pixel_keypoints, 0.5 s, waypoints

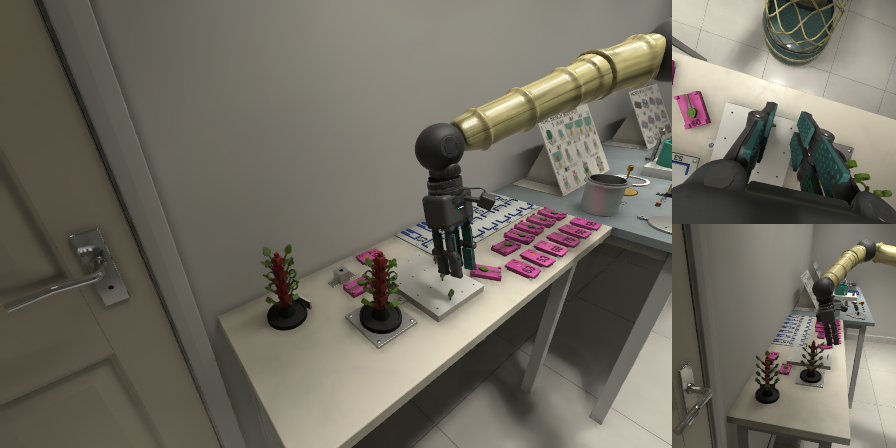R 241 78 636, 22 95 23, -82 31 -48, 30. Camera 506, -7 -89 -46

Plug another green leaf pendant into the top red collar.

R607507567625580553610594555
